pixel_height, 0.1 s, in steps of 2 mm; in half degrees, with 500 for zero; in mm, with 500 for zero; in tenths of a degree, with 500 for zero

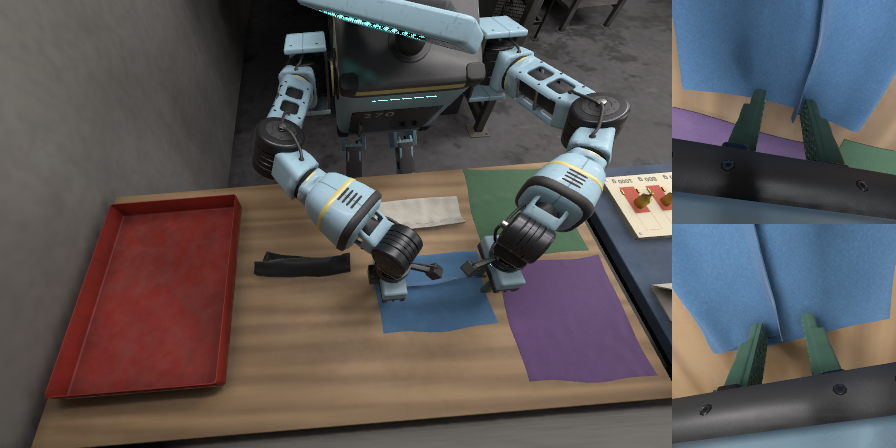R 88 726 249, -1 100 0, 8 0 -100, 34. L 318 725 265, 0 100 -1, -8 1 100, 34. Base. Camera 1597, -3 86 51, 100 4 0

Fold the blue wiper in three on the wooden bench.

R385291434499500500500 L483283435500500501500 B500500500
